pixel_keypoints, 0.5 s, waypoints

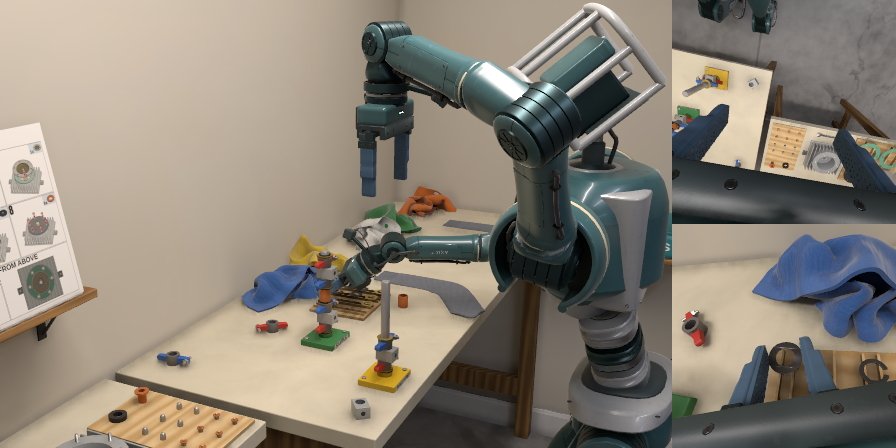R -30 164 2009, -81 52 29, 16 -27 95, 33. L 77 -68 1263, 0 96 29, -46 26 -85, 110. Base. Camera 1605, 0 -96 -29

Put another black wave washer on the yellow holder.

R539463461502515440497507438
